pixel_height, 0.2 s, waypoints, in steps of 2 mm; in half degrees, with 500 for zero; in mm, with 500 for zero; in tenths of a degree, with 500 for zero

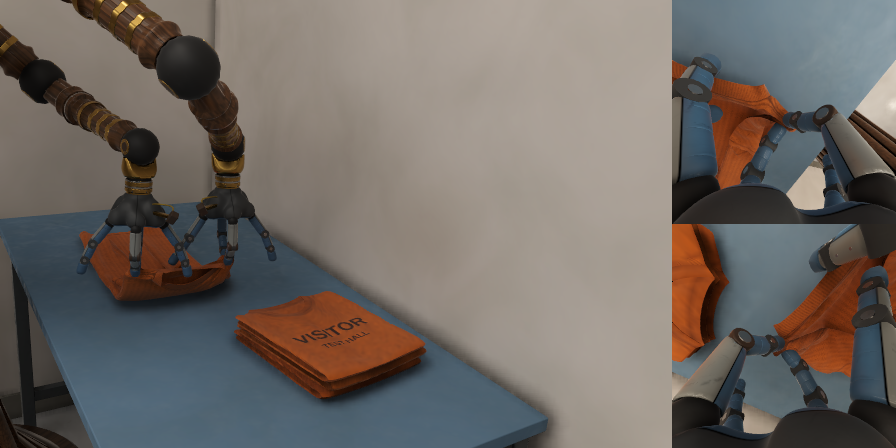R -226 577 1515, 2 100 -6, -37 7 93, 1, tips 0 -12 174, 129 0 171, 0 8 172, -115 0 177. L -416 577 1405, -3 100 -8, 22 -8 -97, 0, tips 0 11 174, 115 0 177, 0 -9 173, -116 0 177. Base. Camera 1489, 2 30 96, 100 -7 0

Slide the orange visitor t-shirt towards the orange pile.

R229274438497503498499t500520486i501500499m500475480r500500500 L137286438500500499500t500481487i500500500m500526480r500500500 B500500500
